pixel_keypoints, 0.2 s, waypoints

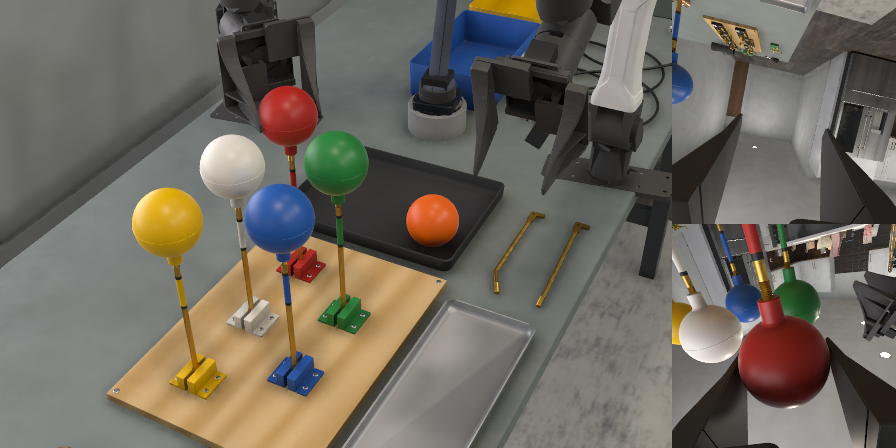R -60 -133 1153, 37 54 -75, 93 -26 27, 75. L 192 -54 1008, -44 81 -38, 87 28 -41, 75. Camera 842, -4 -80 -60

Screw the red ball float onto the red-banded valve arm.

R422276502414351503486325502 L712301499712443501635410500
